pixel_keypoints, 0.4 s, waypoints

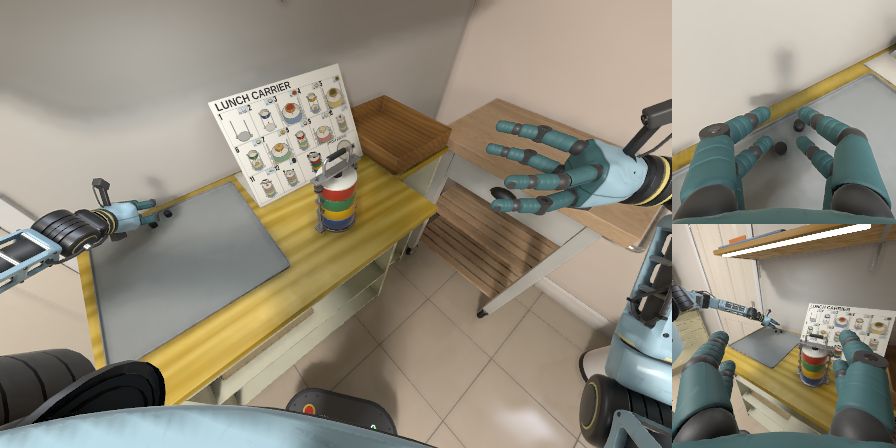R 228 -82 337, -95 -20 25, 32 -72 61, 112, tips 19 -66 131, 19 66 131, -19 66 131, -19 -66 131. L -515 -39 668, -10 -26 96, 99 -8 8, 28, tips 19 22 131, 19 -22 131, -19 -21 131, -19 22 131. Base. Camera 567, 0 -62 -78

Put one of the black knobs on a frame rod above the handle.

R775429500672455500663371500 L274497513319479511297482511t500500500i500500500m500500500r500500500 B500500500
